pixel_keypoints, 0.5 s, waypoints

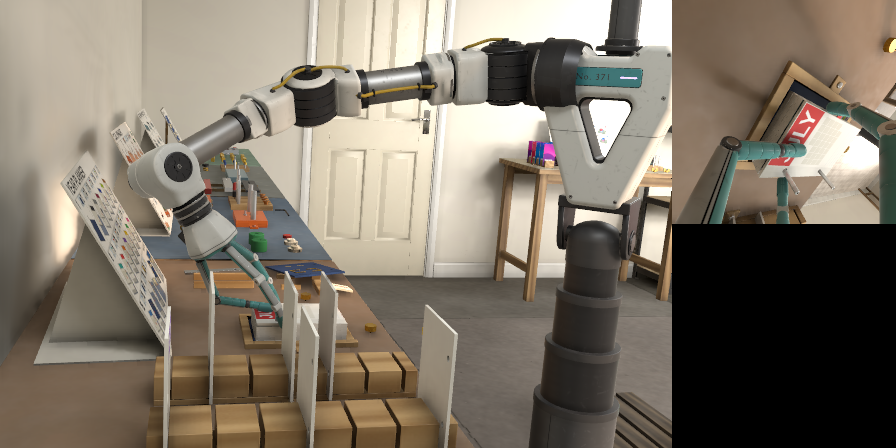R -125 160 1200, 47 84 27, 86 -50 6, 92, tips 0 23 184, 59 32 201, -59 32 201. Base. Camera 1222, 6 -98 -19

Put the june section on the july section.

R388553500392670500458611500t500500500i510508499m491507499
